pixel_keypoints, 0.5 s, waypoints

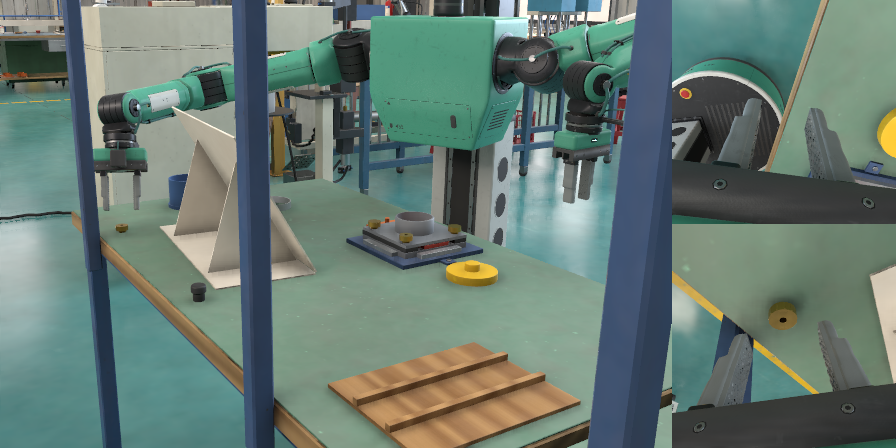R -465 -42 1657, 4 100 -7, 99 -3 15, 52. L 450 -55 1428, -1 96 29, -79 17 -58, 35. Base. Camera 1262, 1 -96 -28

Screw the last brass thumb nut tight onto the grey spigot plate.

R285416499269499499303497499 L745360500 B500500500
